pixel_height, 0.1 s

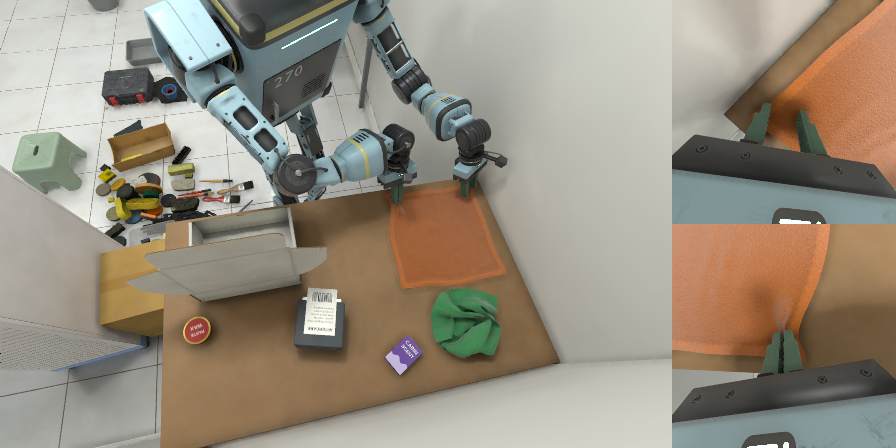R 231 880 508, 16 91 -38, -91 -2 -41, 3. L 470 877 550, 28 92 -28, -71 1 -70, 37. Base. Camera 901, 4 90 43, 100 -4 0

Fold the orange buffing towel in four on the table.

R396198021500500500497 L466189014500501500500 B500500500
